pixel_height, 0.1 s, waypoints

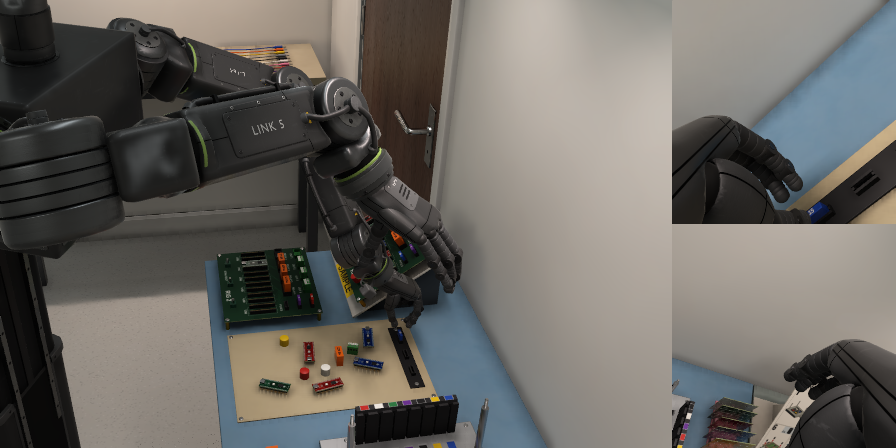R 96 517 727, 0 100 0, 97 0 -24, 81, tips 13 -10 103, 18 89 104, 3 90 105, -11 90 102, -24 88 86. L 156 969 1181, 0 100 0, -98 0 -20, 13, tips 12 -27 105, 20 -52 105, 6 -52 105, -9 -34 55, -18 -33 50. Base. Camera 1020, 2 54 84, 100 -3 0

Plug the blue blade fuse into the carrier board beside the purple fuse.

R406266502500500500500 L400329029500500500498t500499500i500501500m500501500r500500499l500500500 B500500500
